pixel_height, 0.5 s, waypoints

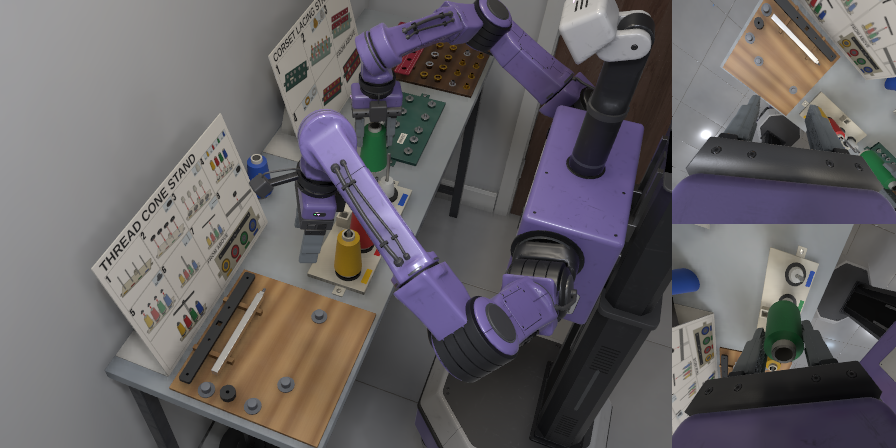R 75 896 1032, 0 100 0, 100 0 6, 49. L -51 817 697, -17 98 -2, -13 0 99, 64. Base. Camera 1131, 0 75 66, 100 0 0

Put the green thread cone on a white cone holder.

R376170160500492500494 L305237313 B500500500
